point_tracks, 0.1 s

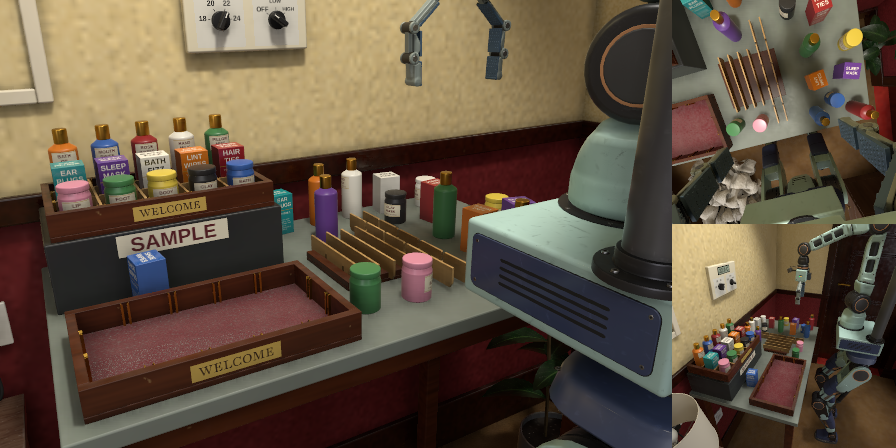R 175 -209 830, 2 94 33, 88 -18 45, 138. Base. Camera 1192, -2 -94 -33
0: (457.9, -6.2, 0.791)
1: (410.0, 85.0, 0.795)
2: (493.8, 78.2, 0.866)
base: (0.000, 0.000, 0.000)

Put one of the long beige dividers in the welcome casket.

0: (455.9, -2.3, 0.794)
1: (419.6, 87.6, 0.807)
2: (482.0, 82.3, 0.860)
